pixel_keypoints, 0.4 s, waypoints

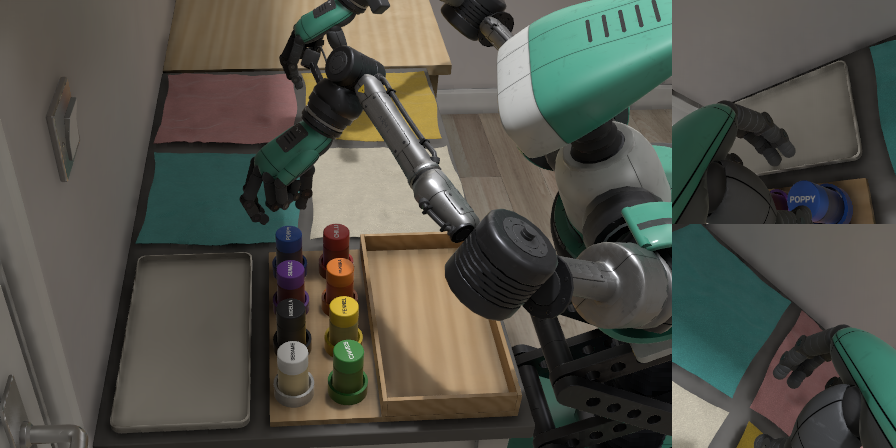R -32 -246 1449, 0 78 63, -99 7 -9, 50, tips 15 14 125, 24 79 126, 6 79 125, -10 40 66, -21 39 60. L -76 -25 1202, -1 78 63, 90 -27 34, 43, tips 15 -18 124, 24 -76 125, 6 -77 125, -10 -40 66, -21 -39 59. Base. Camera 863, 1 -78 -63

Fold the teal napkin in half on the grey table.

R441202499460298500425302498t500504499i500497500m500497499r500500500l500500500 L419350523446453517399462525t500500500i500499500m500500501r499500500l500500499 B500500500
